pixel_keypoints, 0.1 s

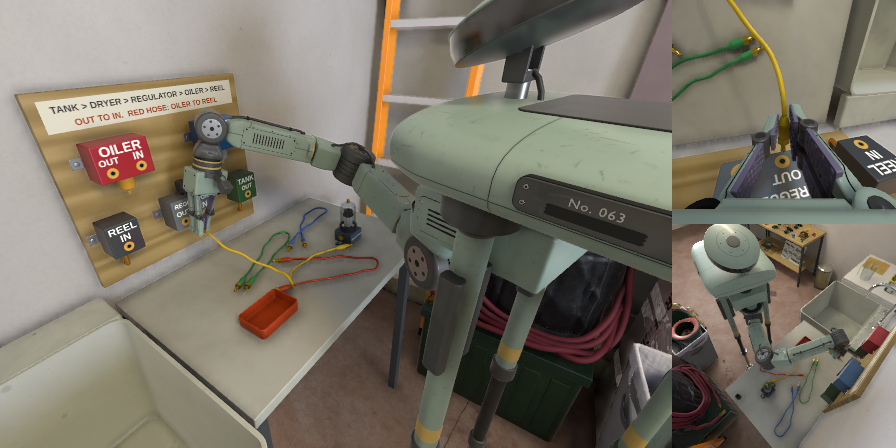R -336 5 823, -23 91 34, -56 17 -81, 13. Base. Camera 577, -1 -87 -49

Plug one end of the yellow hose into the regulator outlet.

R369432504368499498360501510 B500500500
